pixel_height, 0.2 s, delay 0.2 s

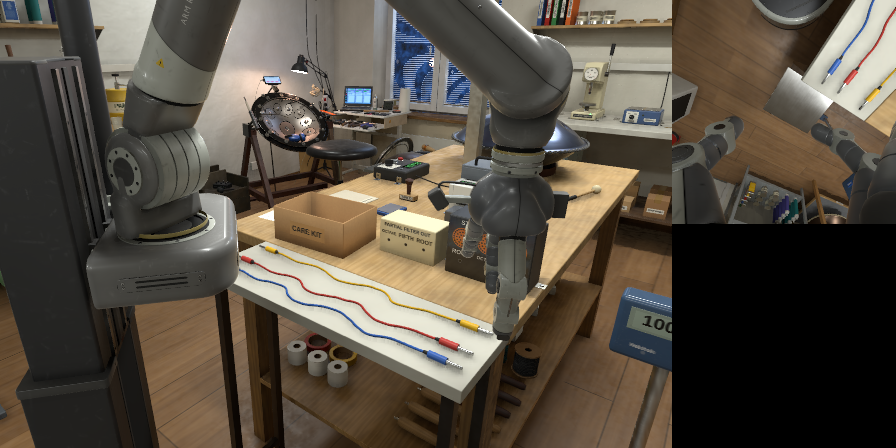R 219 320 548, 0 100 0, 19 0 98, 80, tips 0 -61 176, 30 125 157, 0 42 173, -30 125 157. Base. Camera 522, 0 36 93, 100 0 0

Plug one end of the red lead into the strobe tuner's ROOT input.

R477298156501517500467t500518491i500500500m500482487r500500500 B500500500
